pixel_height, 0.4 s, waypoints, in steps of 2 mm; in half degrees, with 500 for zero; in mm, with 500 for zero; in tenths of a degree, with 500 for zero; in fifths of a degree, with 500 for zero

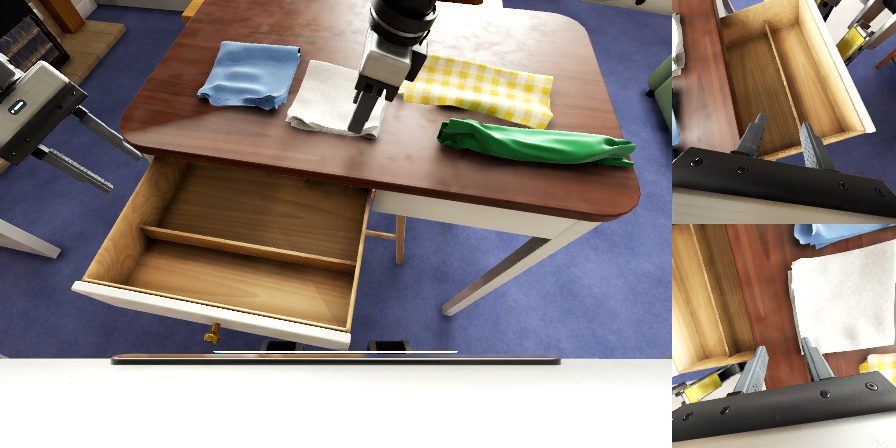R 33 309 348, -25 97 4, 17 0 99, 46. L -297 330 261, 55 82 -17, -60 24 -76, 46. Base. Head 0 62. Camera 1186, 0 88 47, 100 0 0

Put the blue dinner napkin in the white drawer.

R296089435501503505500 L163095435502462536500 B500500500 E500499
